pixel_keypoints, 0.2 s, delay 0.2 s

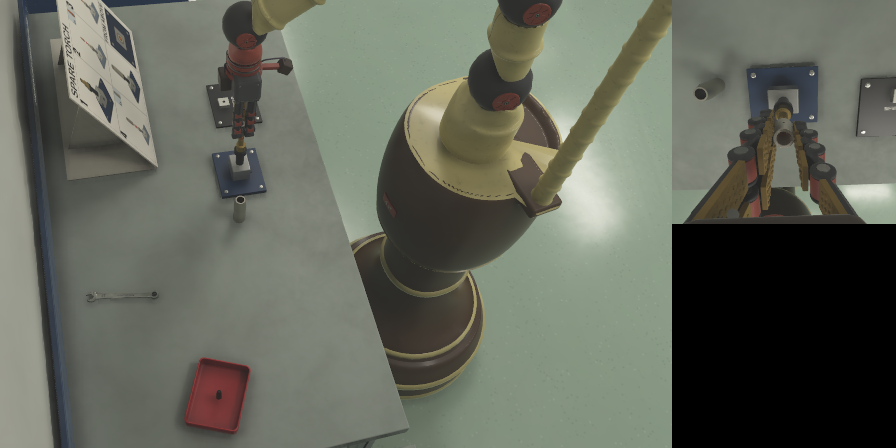R -195 -205 1595, -13 52 84, -27 -84 48, 17. Base. Camera 1432, 14 -53 -84

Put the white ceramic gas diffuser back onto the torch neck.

R407304514407370514403353512
